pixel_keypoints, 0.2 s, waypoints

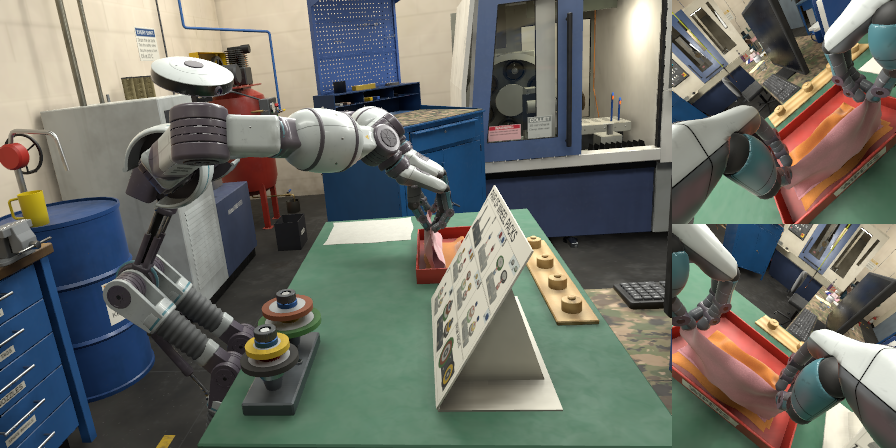R 243 2 1403, 12 95 28, 99 -11 -4, 0, tips 22 51 150, 30 69 153, 6 68 152. L 272 -51 1581, 11 95 27, -93 1 36, 0, tips 22 -52 150, 30 -71 153, 6 -70 152. Base. Camera 546, -11 -95 -28

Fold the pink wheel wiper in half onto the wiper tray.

R593438501t501508497i499494498m500500500 L592417501t501493498i500507498m500501499 B500500500
